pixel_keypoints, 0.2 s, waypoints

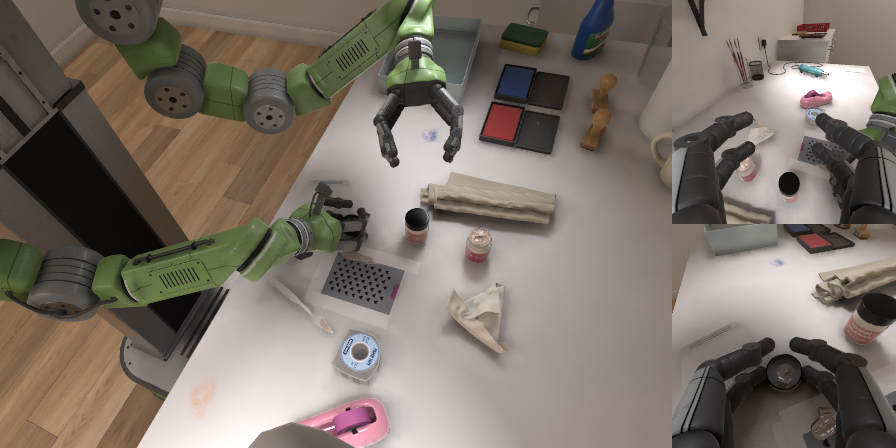R 29 -13 876, 59 -20 78, 75 48 -45, 14, tips 18 -16 145, 18 14 144, -18 27 147, -18 -27 147. L 127 -109 703, 2 97 -26, -98 7 19, 65, tips 18 41 147, 18 -41 146, -18 -41 146, -18 41 146. Camera 736, -12 -57 -81

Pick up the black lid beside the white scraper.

R474507495505477499525496491t500493502i500510503m500495500r500506500 L578286500554395501614387499t500500500i500500500m500500500r500500500
